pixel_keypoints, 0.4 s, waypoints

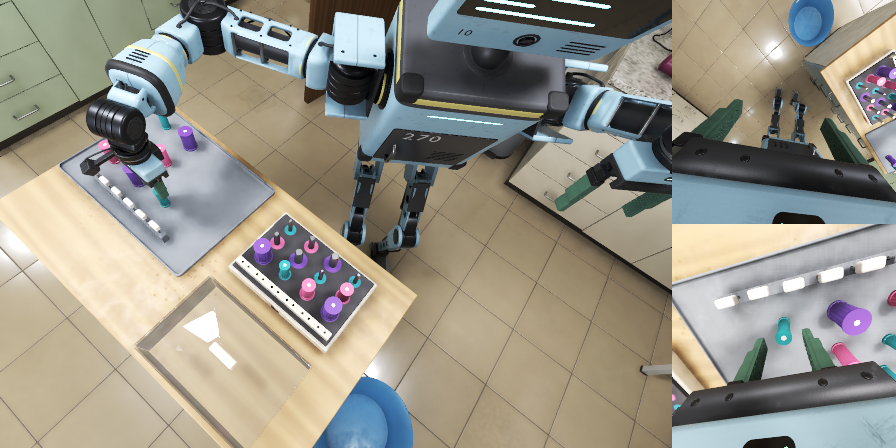R -429 -89 808, -14 47 87, -77 -60 20, 50. L 417 -30 542, -13 46 88, -99 -7 -11, 110. Base. Camera 1692, 13 -46 -88

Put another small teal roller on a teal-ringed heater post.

R307411545332465542316446537 L835400501
